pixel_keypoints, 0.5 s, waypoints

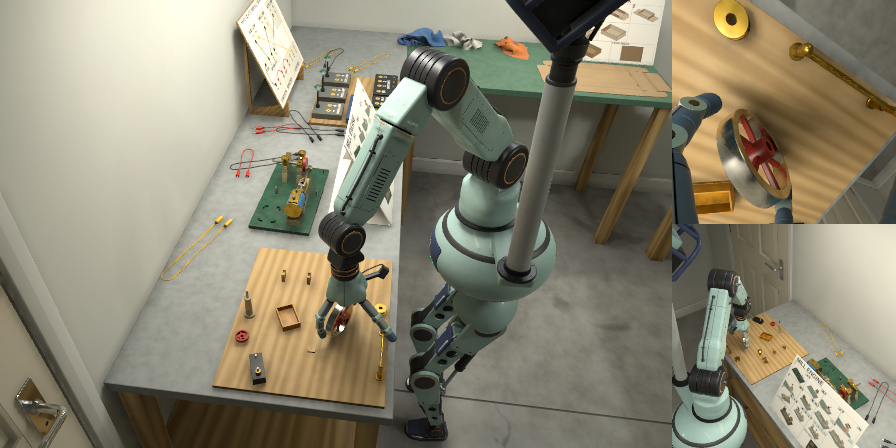R 32 224 1177, 8 81 57, -12 58 -81, 142, tips 0 -70 147, 98 56 127, -58 33 147. Base. Camera 1853, 3 -76 -65

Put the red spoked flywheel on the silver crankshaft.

R519598492516607498508693508t500500500i500500500m499501500 B500500500
